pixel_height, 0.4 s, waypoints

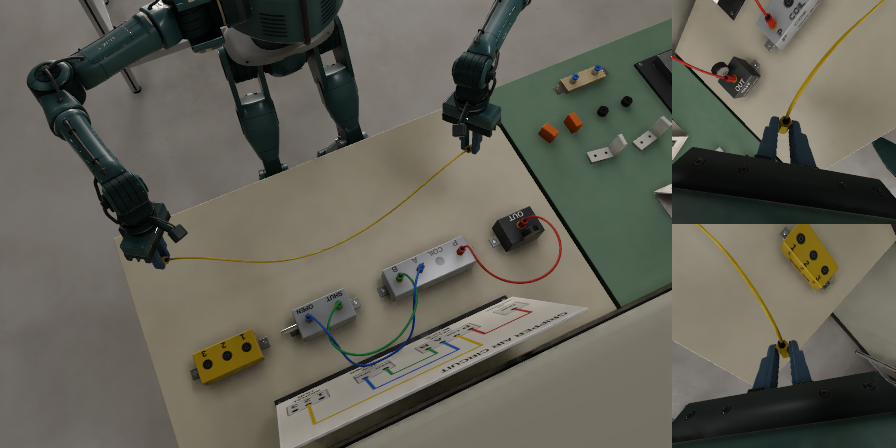R -363 1066 356, 3 97 -25, -18 -24 -96, 16. L 285 1064 614, 17 96 -22, -79 26 56, 16. Base. Camera 1267, -1 93 37, 100 1 0

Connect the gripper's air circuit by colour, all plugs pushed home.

R183297218490524457484 L462185220462473524484 B500500500
